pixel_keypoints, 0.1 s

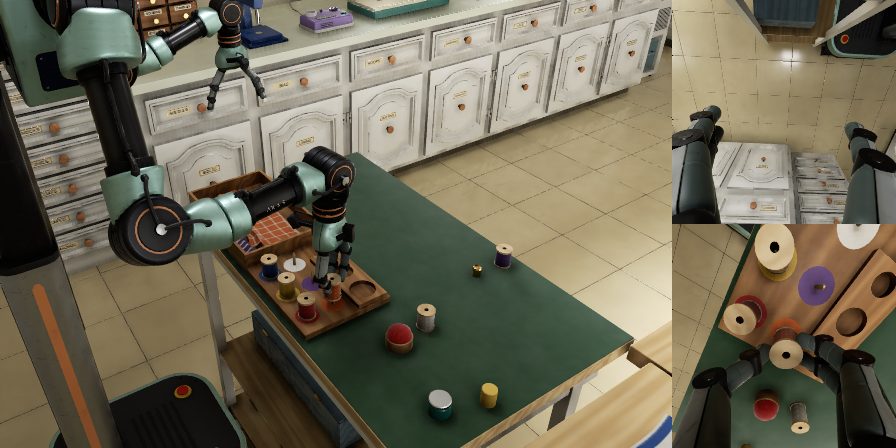R -9 106 1187, 2 83 56, 38 -53 76, 25, tips 0 -21 146, 12 20 146, -12 21 147. L -270 -341 1707, 2 83 56, -84 32 -44, 126, tips 0 75 145, 12 -74 147, -12 -74 146. Base. Camera 827, -2 -83 -56

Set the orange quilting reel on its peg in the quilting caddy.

R493508502492592507498579497t500511496i500492497m500491497 Lt500500500i500500500m500500500 B500500500
